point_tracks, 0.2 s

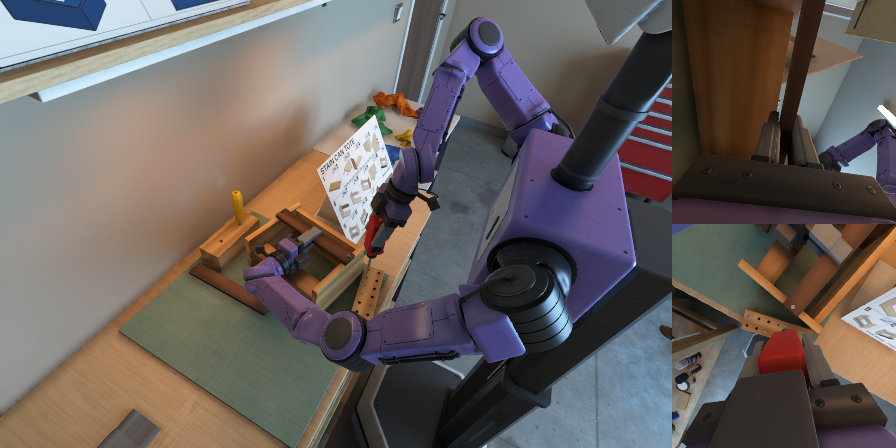R 96 24 865, -35 70 62, -19 -70 69, 46. L -60 31 1004, 63 -50 59, 9 -71 -70, 16. Base. Camera 874, 9 -71 -70
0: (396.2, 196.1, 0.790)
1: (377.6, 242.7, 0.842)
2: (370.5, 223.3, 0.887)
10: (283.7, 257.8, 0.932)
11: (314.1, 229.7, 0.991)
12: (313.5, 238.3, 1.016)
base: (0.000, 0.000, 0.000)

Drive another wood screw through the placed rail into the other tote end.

0: (395.0, 203.1, 0.806)
1: (376.8, 247.1, 0.861)
2: (370.6, 230.6, 0.900)
10: (283.7, 258.1, 0.933)
11: (313.9, 231.9, 0.997)
12: (313.5, 236.8, 1.012)
